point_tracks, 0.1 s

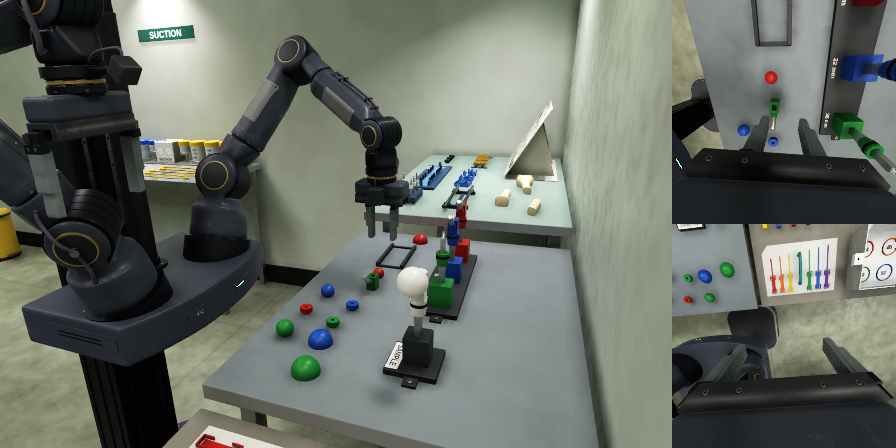R -295 -38 585, 4 95 31, -39 30 -87, 110. L 105 21 1063, 4 95 31, 88 11 -46, 42. Base. Camera 1294, -4 -95 -31
0: (77.8, 93.2, 0.547)
1: (137.6, 181.1, 0.641)
2: (50.5, 207.3, 0.528)
10: (380.7, 180.4, 1.025)
11: (394.2, 233.9, 1.048)
12: (369.0, 230.6, 1.077)
base: (0.000, 0.000, 0.000)

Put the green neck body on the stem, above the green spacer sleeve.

0: (77.9, 93.3, 0.547)
1: (137.7, 181.1, 0.641)
2: (50.7, 207.2, 0.528)
10: (371.6, 200.1, 1.039)
11: (385.1, 252.6, 1.061)
12: (360.6, 248.8, 1.090)
